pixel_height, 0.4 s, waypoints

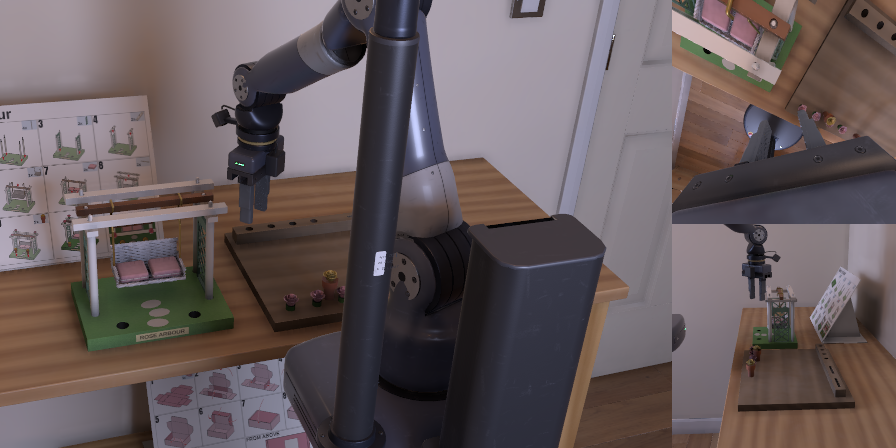R -77 801 1465, -1 100 0, 40 1 92, 41. Base. Camera 1021, 4 49 87, 100 -8 0

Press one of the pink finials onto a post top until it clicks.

R290257125499527500500 B500500500
